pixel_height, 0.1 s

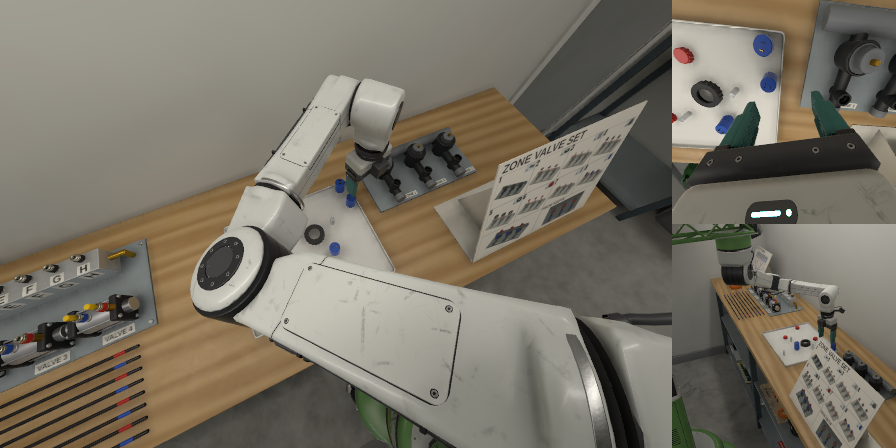R 72 504 325, 0 100 1, 76 0 65, 73. Base. Head -28 68. Camera 629, 0 93 37, 100 0 0

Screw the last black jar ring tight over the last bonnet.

R345193125499482500500 B500500500 E500499
